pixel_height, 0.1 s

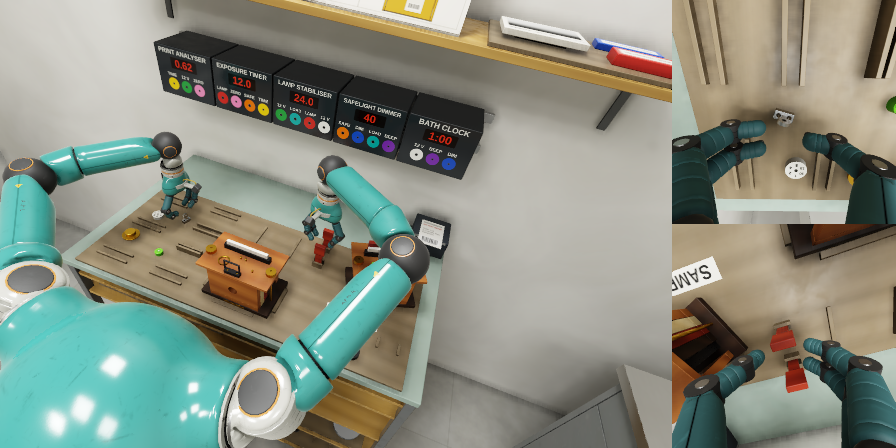R 55 704 690, 0 100 0, -84 0 55, 42, tips 0 -30 145, 12 29 147, -12 29 146. L -384 773 822, 0 100 0, -37 0 -93, 35, tips 0 27 130, 12 -25 131, -12 -25 131. Base. Camera 823, 9 68 73, 99 -13 0

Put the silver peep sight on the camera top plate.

R321238120500500500501t500500500i500500500m500501500 L182212043500497500499t500499500i500500500
